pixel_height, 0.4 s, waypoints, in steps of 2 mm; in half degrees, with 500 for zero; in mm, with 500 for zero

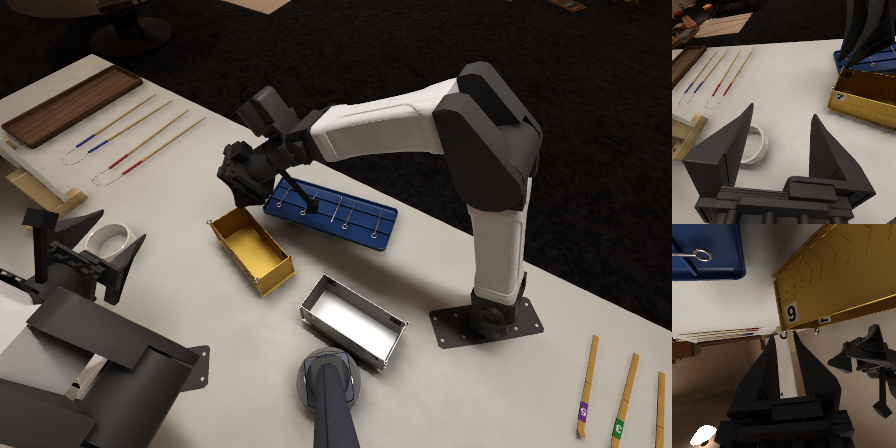R -189 509 399, -80 61 1, -1 0 -100, 24. L -360 444 289, 21 43 88, 85 37 -39, 75. Camera 1394, 0 83 55, 100 0 0

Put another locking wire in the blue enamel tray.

R242199442500500500476 L118227475
